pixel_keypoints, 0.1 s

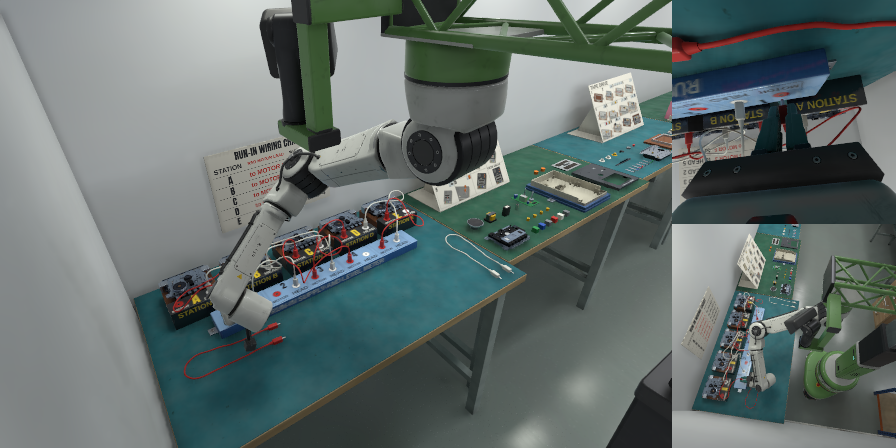R -277 224 1070, -41 15 90, -84 33 -43, 12. Base. Camera 812, -5 -84 -53

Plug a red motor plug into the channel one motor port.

R407628505401622502395626507 B500500500
